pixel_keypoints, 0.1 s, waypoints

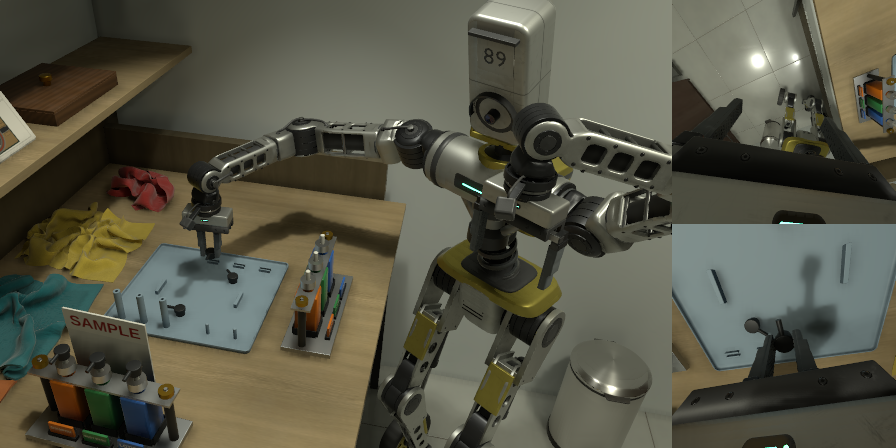R -309 67 1498, -5 83 55, -99 -11 9, 25. L 258 54 902, -4 83 55, -67 -43 61, 110. Base. Camera 977, 4 -83 -55

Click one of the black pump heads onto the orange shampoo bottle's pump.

R401475443411538451396541440 L688449500 B500500500
